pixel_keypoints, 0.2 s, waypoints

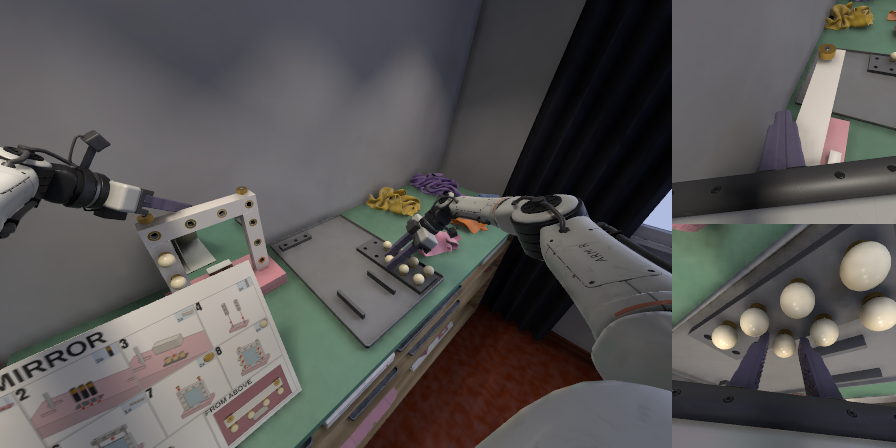R 181 120 781, -57 67 48, -7 54 -84, 42. L -371 -39 570, 30 11 95, 92 21 -32, 0. Base. Head -30 33. Camera 566, 0 -84 -55

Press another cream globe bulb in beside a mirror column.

R579518500552549479553555522 L295465507354481505348479505 B500500500
